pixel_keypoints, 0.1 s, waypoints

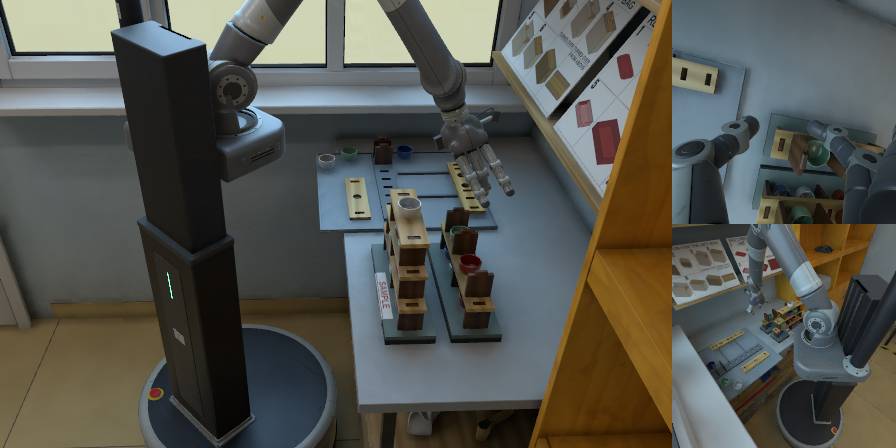R 340 -102 1557, 36 81 46, 21 41 -89, 58, tips 0 -42 176, 30 124 157, 0 39 178, -30 122 159. Base. Camera 1015, 1 -82 -58

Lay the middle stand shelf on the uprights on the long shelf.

R624361515631419514641437509t500501500i500501500m500500500r500503497 B500500500
